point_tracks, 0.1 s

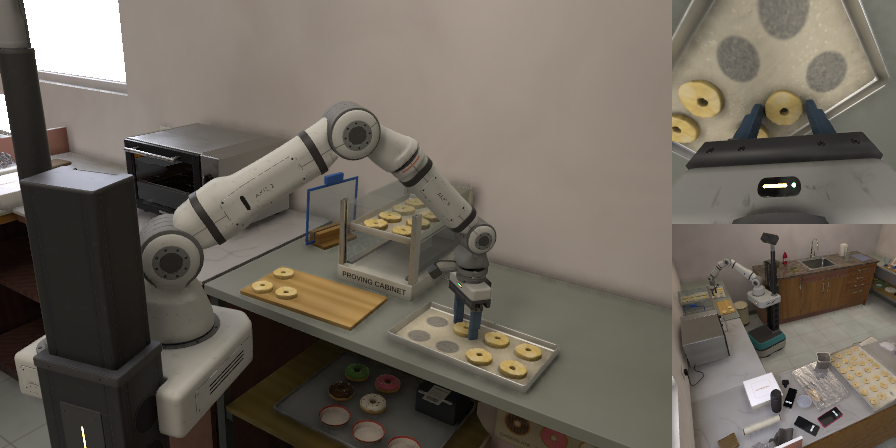R 293 231 1391, -2 93 35, -27 -35 90, 62. Base. Camera 719, 2 -94 -35
0: (469.6, 277.3, 1.348)
1: (473.1, 334.4, 1.354)
2: (456.5, 316.5, 1.428)
base: (0.000, 0.000, 0.000)

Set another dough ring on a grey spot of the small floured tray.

0: (469.9, 274.9, 1.346)
1: (473.4, 332.1, 1.352)
2: (456.8, 314.3, 1.426)
